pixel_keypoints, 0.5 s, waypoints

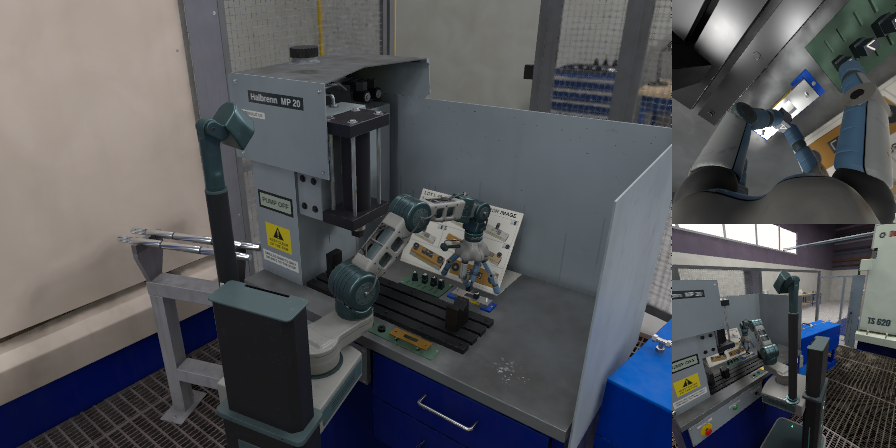R 456 194 1845, 3 91 41, 65 -32 68, 10, tips 0 -15 156, 97 0 156, 0 14 156, -99 0 155. Base. Camera 1034, -4 -91 -42

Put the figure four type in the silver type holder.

R637544505632591507636588503t500510495i500500500m500484491r501500501 B500500501
